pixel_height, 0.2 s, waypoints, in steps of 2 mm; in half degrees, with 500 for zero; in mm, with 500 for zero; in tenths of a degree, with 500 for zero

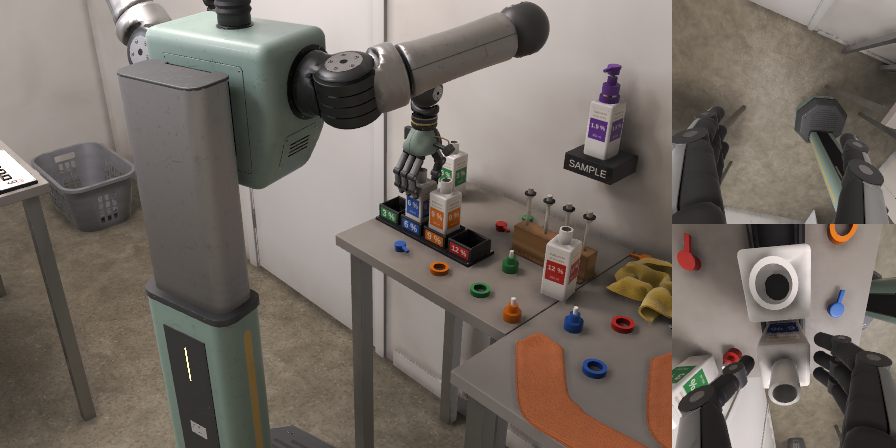R 181 744 1532, -1 100 0, -77 -1 -64, 68, tips 0 -44 144, 23 42 146, 0 42 147, -23 42 147. L -314 563 1867, 0 100 0, 81 0 -58, 126, tips 0 76 145, 23 -74 147, 0 -74 147, -23 -74 147. Base. Camera 1720, -2 48 88, 100 3 0

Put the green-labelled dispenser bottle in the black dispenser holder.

R421173500500500500502t500499500i500502500m500502500r500502500 L225073579500500500500 B500500500
